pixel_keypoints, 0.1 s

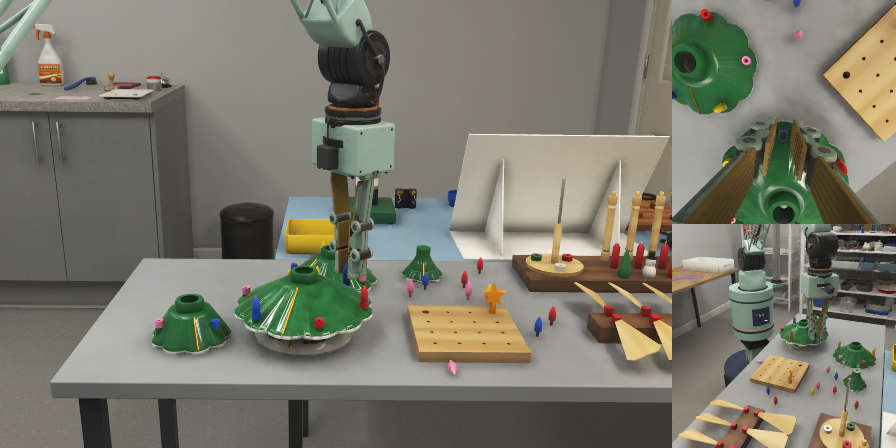R 25 64 1163, -1 95 30, 61 24 -75, 22. Base. Camera 513, 1 -95 -30

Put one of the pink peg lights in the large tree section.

R516440497507537497522547497 B500500500
